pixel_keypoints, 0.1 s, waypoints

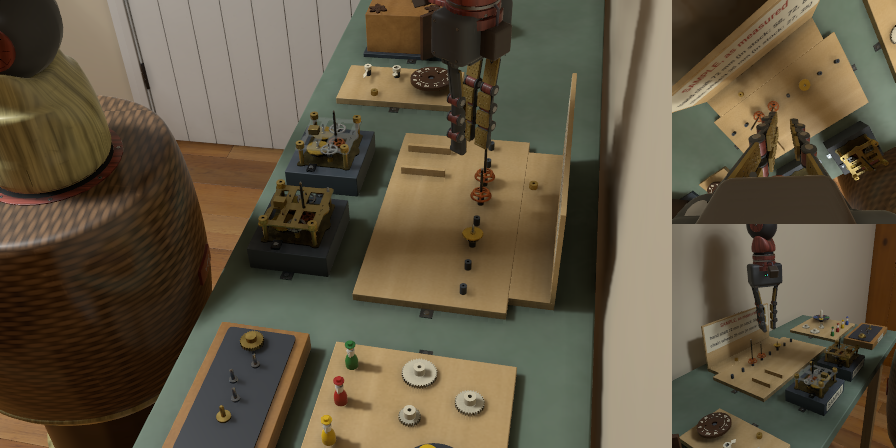R 168 -115 1080, 6 77 64, -73 47 -49, 20. Camera 744, -8 -76 -64

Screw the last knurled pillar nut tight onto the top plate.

R694218520689330523683353515
